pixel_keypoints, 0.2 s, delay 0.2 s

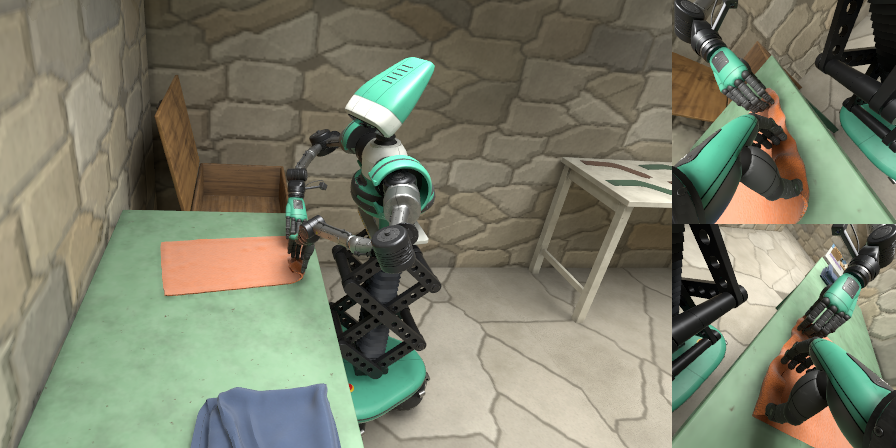R -144 42 1836, -20 88 44, 23 47 -85, 63, tips 15 8 124, 21 86 125, 4 85 125, -12 86 122, -26 84 110. L -114 129 1677, -22 87 45, 16 48 -86, 62, tips 15 -8 125, 21 -85 125, 4 -86 126, -12 -86 121, -27 -88 109. Base. Camera 1750, 11 -88 -47

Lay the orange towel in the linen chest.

R466471499458505502462524496t500499500i500501500m500500500r500500500l499504499 L472509499467566496464544502t500500500i500500500m500500500r500500500l500501500 B500500500
